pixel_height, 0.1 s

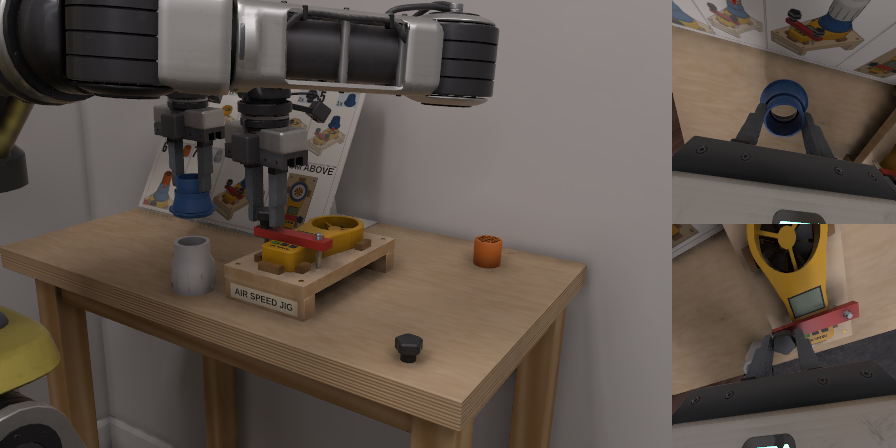R -90 263 885, 0 100 0, 75 0 -67, 30. L -232 269 1090, 0 100 0, 84 0 -55, 49. Base. Camera 369, 0 30 95, 100 -1 0

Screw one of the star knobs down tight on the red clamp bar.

R266213106500555500470 L191180100500500500490 B500500500
